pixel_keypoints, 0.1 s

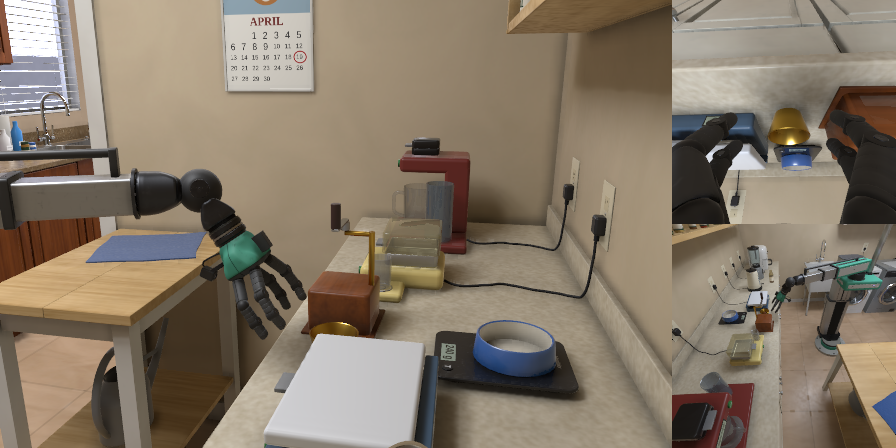R -92 149 956, 55 83 9, 23 -25 94, 103, tips 18 -60 146, 18 59 146, -18 59 146, -18 -59 146. Camera 474, 0 -97 -26

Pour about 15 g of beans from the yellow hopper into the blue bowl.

R406565508434674508456629507t500500500i500500500m500500500r500500500
